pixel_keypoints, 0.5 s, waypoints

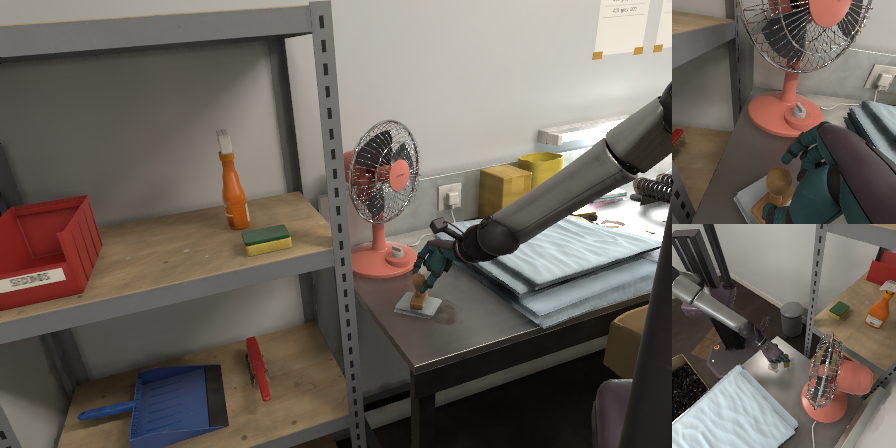R 190 123 993, -43 80 42, -7 -50 86, 32, tips 15 15 124, 15 79 125, 6 44 68, -10 41 60, -22 40 55. Camera 1382, -8 -92 -38

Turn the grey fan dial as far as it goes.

R612508494586582491580560497t500499500i500501500m500499506r500500505l500500503
